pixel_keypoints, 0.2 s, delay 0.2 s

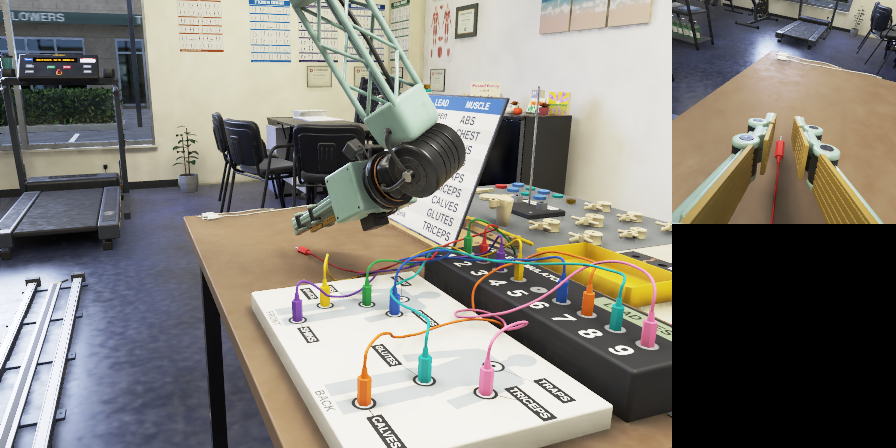R -51 -2 1079, -54 26 80, 80 -15 59, 24. Base. Camera 1117, 0 -97 -25

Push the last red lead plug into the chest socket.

R506474502463504502482498502 B500500500
